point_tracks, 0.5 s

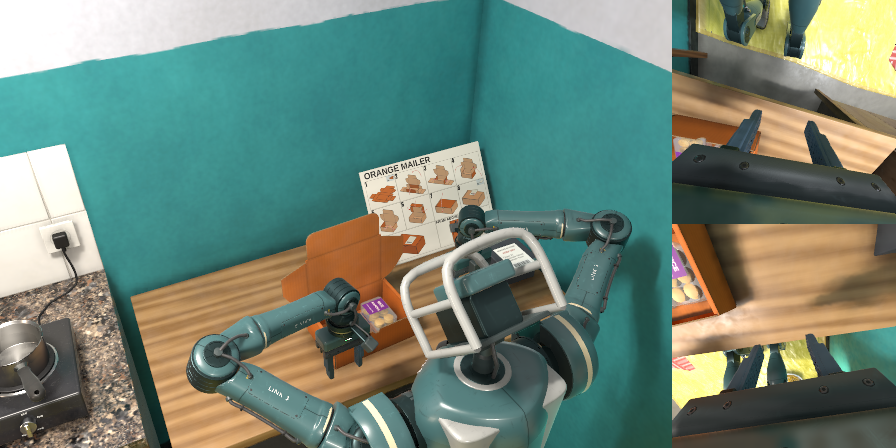R 326 162 1628, 4 81 59, 88 -31 37, 59. L 19 316 1427, 4 81 58, -88 31 -37, 61. Base. Camera 1252, -3 -81 -58
0: (467.6, 249.8, 1.557)
1: (450.8, 292.3, 1.613)
2: (476.1, 281.6, 1.642)
10: (341.6, 326.5, 1.357)
11: (327.4, 372.3, 1.412)
12: (359.1, 358.2, 1.441)
base: (0.000, 0.000, 0.000)

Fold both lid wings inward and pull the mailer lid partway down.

0: (455.6, 234.6, 1.571)
1: (438.0, 275.1, 1.633)
2: (465.5, 271.1, 1.644)
10: (325.5, 305.9, 1.381)
11: (318.1, 354.2, 1.431)
12: (341.7, 336.0, 1.471)
